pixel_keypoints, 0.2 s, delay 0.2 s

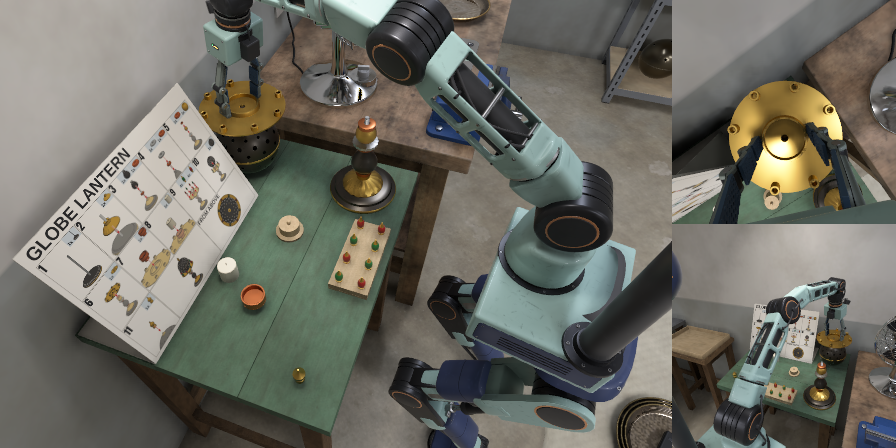R -205 -270 985, -10 54 84, 63 -61 47, 76. Camera 799, 0 -61 -79

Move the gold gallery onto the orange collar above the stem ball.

R433214435418307443448279440
